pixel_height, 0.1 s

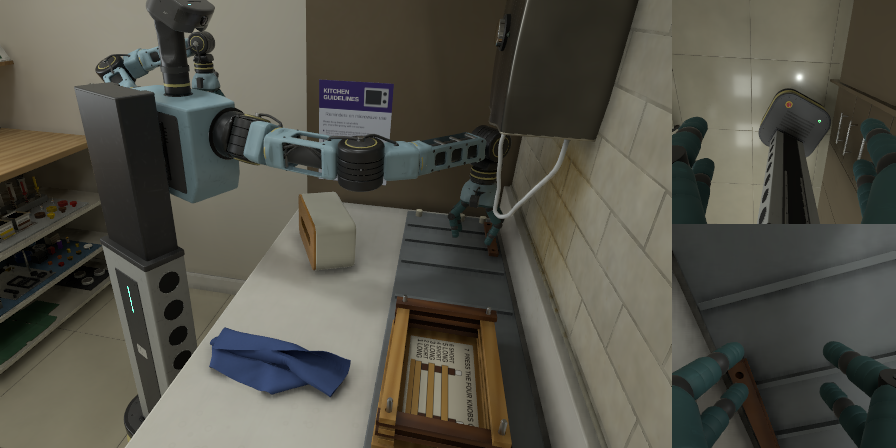R 340 486 943, 0 100 0, -90 0 44, 59, tips 18 -38 131, 19 37 131, -19 37 131, -19 -38 131. L -414 341 1482, 0 100 0, 98 0 -17, 112, tips 19 66 131, 19 -66 131, -19 -66 131, -19 66 131. Base. Camera 563, 1 45 90, 100 -2 0

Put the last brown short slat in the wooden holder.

R473230076500495499508t500496500i500505500m500505500r500497500 L208113222 B500500500
